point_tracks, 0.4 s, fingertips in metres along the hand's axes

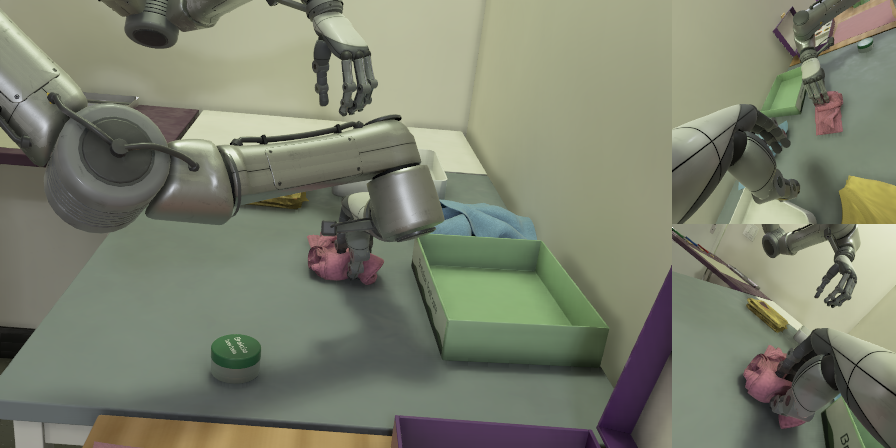R 20 50 1096, -15 72 68, -14 -69 71, 21, tips 15 28 135, 26 64 136, 7 65 136, -11 62 132. L -1 -207 1290, -8 93 36, -65 -32 69, 48, tips 13 -18 134, 25 -82 136, 7 -83 135, -11 -83 131. Base. Camera 467, 8 -93 -36
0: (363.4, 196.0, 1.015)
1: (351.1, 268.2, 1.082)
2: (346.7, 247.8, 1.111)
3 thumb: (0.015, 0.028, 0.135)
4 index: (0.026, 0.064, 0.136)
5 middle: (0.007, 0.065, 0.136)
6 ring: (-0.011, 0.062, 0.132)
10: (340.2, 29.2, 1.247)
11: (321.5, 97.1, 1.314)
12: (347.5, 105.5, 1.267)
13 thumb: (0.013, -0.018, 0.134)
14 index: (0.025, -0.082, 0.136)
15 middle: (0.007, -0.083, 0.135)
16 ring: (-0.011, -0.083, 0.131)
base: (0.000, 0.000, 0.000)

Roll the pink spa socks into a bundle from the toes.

0: (362.3, 197.8, 1.021)
1: (348.8, 264.4, 1.095)
2: (346.7, 254.4, 1.109)
3 thumb: (0.018, 0.060, 0.124)
4 index: (0.022, 0.046, 0.129)
5 middle: (0.006, 0.056, 0.132)
6 ring: (-0.011, 0.056, 0.132)
10: (340.5, 29.4, 1.247)
11: (321.8, 97.2, 1.314)
12: (347.7, 105.7, 1.267)
13 thumb: (0.013, -0.019, 0.134)
